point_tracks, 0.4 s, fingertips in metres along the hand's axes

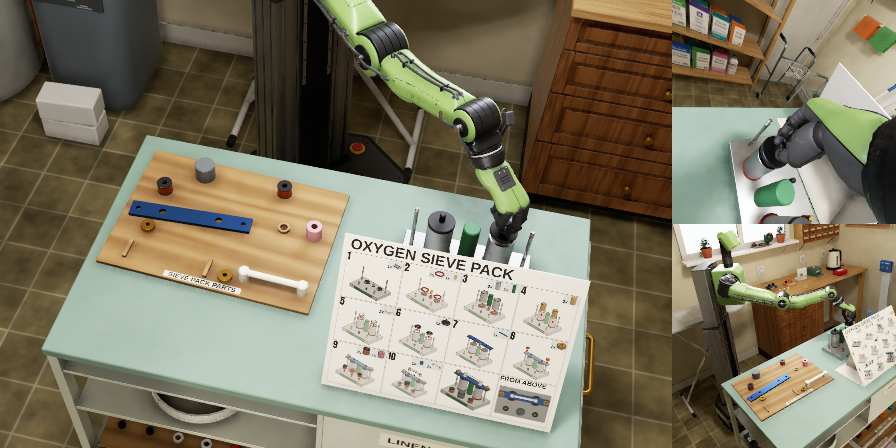R 320 -1 1750, -2 65 76, 56 64 -53, 1, tips 15 40 124, 25 58 126, 6 53 125, -10 43 55. Base. Camera 1500, 4 -63 -78
0: (513.7, 179.4, 1.658)
1: (499.6, 218.9, 1.755)
2: (506.8, 225.9, 1.744)
3 thumb: (0.015, 0.040, 0.124)
4 index: (0.025, 0.058, 0.126)
5 middle: (0.006, 0.053, 0.125)
6 ring: (-0.010, 0.043, 0.055)
base: (0.000, 0.000, 0.000)

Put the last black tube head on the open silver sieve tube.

0: (510.9, 178.7, 1.661)
1: (499.1, 219.5, 1.757)
2: (505.9, 226.1, 1.746)
3 thumb: (0.018, 0.048, 0.122)
4 index: (0.022, 0.049, 0.123)
5 middle: (0.006, 0.054, 0.125)
6 ring: (-0.010, 0.043, 0.056)
